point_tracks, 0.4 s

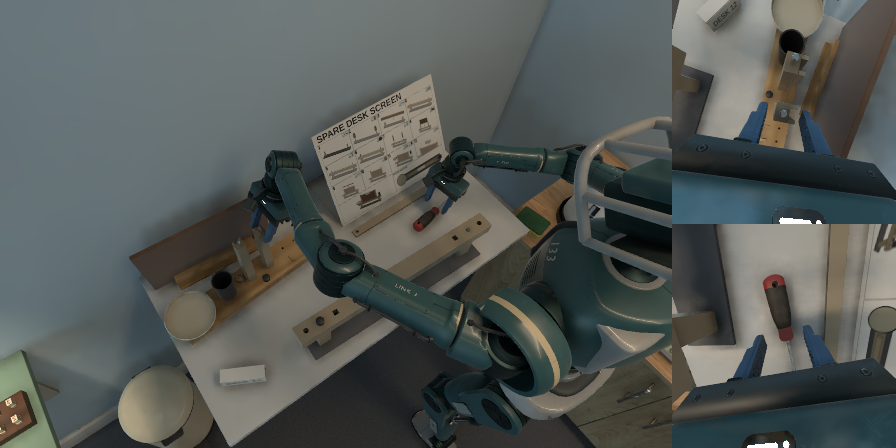R 296 -60 1383, -14 61 78, -70 -62 36, 52. L -184 16 1163, -33 70 64, -64 -66 39, 45. Base. Camera 1220, 0 -51 -86
0: (449.1, 174.2, 1.290)
1: (445.2, 209.9, 1.370)
2: (426.3, 195.2, 1.396)
10: (272.2, 193.6, 1.086)
11: (252.9, 220.7, 1.175)
12: (268.2, 238.2, 1.150)
base: (0.000, 0.000, 0.000)

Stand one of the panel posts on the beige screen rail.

0: (448.9, 174.3, 1.290)
1: (445.0, 210.0, 1.371)
2: (426.2, 195.2, 1.396)
10: (268.4, 203.3, 1.105)
11: (249.8, 229.5, 1.194)
12: (265.0, 246.7, 1.169)
